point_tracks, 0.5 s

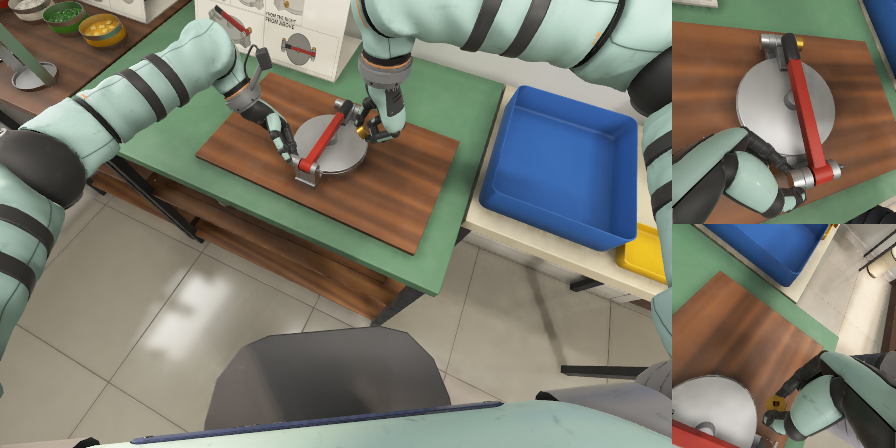R 48 -157 476, -44 7 89, 60 76 24, 7, tips 13 26 104, 13 53 105, 6 38 52. L -86 -127 544, 41 91 4, -27 16 -95, 8, tips 13 -25 104, 14 -53 105, 5 -38 53. Base. Head -5 54. Camera 503, 2 -43 -90
0: (413.7, 95.5, 0.369)
1: (359.3, 122.1, 0.473)
2: (368.6, 135.8, 0.480)
3: (0.013, 0.026, 0.104)
4: (0.013, 0.053, 0.105)
5: (0.006, 0.038, 0.052)
10: (263.4, 97.9, 0.539)
11: (286.4, 156.0, 0.530)
12: (292.7, 156.9, 0.557)
13: (0.013, -0.025, 0.104)
14: (0.014, -0.053, 0.105)
15: (0.005, -0.038, 0.053)
base: (0.000, 0.000, 0.000)
head: (-0.085, 0.946)

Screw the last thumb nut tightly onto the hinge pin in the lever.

0: (392.5, 160.9, 0.385)
1: (342.4, 145.2, 0.475)
2: (343.0, 157.3, 0.483)
3: (0.014, 0.042, 0.099)
4: (0.015, 0.037, 0.099)
10: (263.8, 98.0, 0.539)
11: (287.8, 156.2, 0.534)
12: (292.2, 156.9, 0.553)
13: (0.016, -0.040, 0.100)
14: (0.015, -0.038, 0.100)
head: (-0.086, 0.943)
